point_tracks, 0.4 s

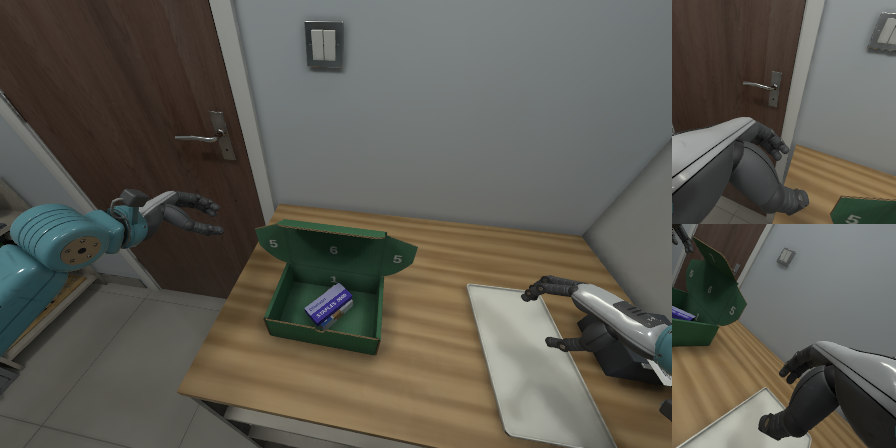R 358 163 441, -25 46 85, -17 -89 43, 59, tips 15 10 124, 21 84 125, 4 84 125. L -250 -11 520, 69 24 68, 44 61 -66, 57, tips 15 -11 124, 21 -83 126, 4 -83 125. Base. Head -2 42. Camera 549, 0 -74 -67
0: (626.2, 303.8, 0.339)
1: (554.0, 341.9, 0.424)
2: (530.2, 294.1, 0.458)
3: (0.015, 0.010, 0.124)
4: (0.021, 0.084, 0.125)
5: (0.004, 0.084, 0.125)
10: (142.2, 200.0, 0.438)
11: (215.5, 229.5, 0.495)
12: (210.7, 207.2, 0.545)
13: (0.015, -0.011, 0.124)
14: (0.021, -0.083, 0.126)
15: (0.004, -0.083, 0.125)
base: (0.000, 0.000, 0.000)
head: (-0.039, 0.737)

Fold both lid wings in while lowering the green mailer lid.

0: (625.9, 303.4, 0.339)
1: (553.9, 341.6, 0.424)
2: (530.1, 293.8, 0.458)
10: (142.0, 199.8, 0.438)
11: (215.2, 229.6, 0.495)
12: (210.5, 207.2, 0.546)
13: (0.015, -0.011, 0.125)
base: (-0.027, 0.034, -0.102)
